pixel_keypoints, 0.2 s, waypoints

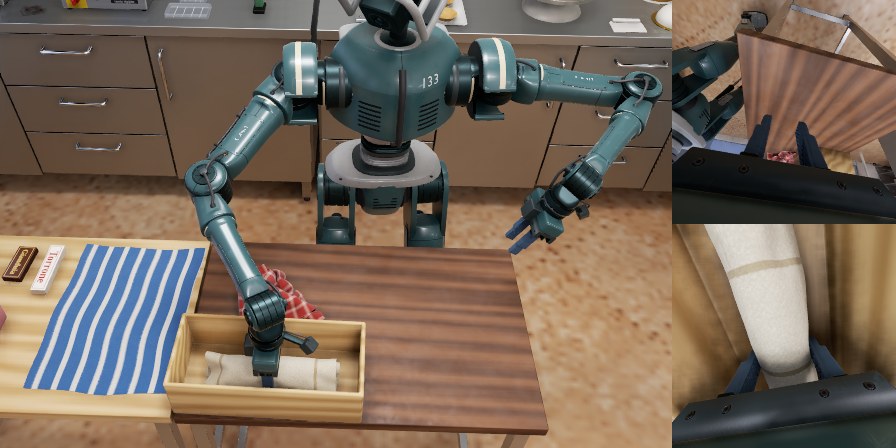R -132 301 1277, -2 70 72, -5 72 -70, 62. L 395 39 1390, -48 60 65, -3 72 -69, 35. Base. Camera 1171, 1 -70 -72

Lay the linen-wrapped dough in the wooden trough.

R431668503437687507432748500 L713475500677540498673509502 B500500500
